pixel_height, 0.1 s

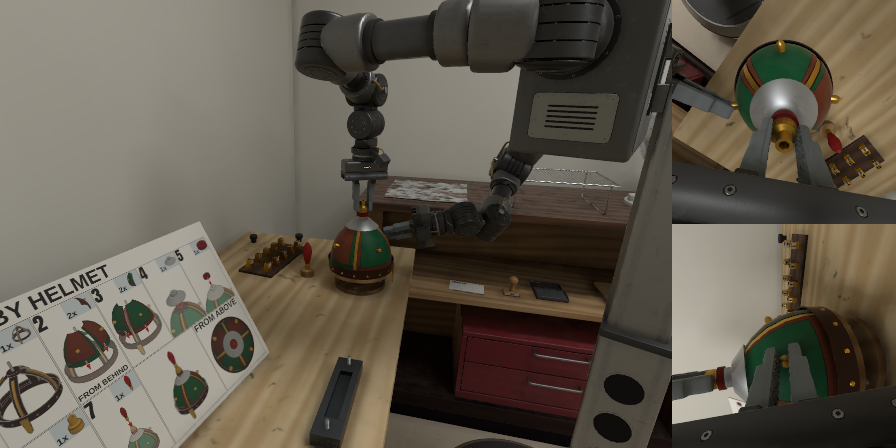R 152 390 1053, -96 26 14, 28 95 17, 11. L 74 298 1006, 0 100 0, -97 0 -24, 24. Base. Camera 524, 0 33 94, 100 -1 0

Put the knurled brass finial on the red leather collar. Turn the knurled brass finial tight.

R387232134500500500495 L362205224500541500488 B500500500
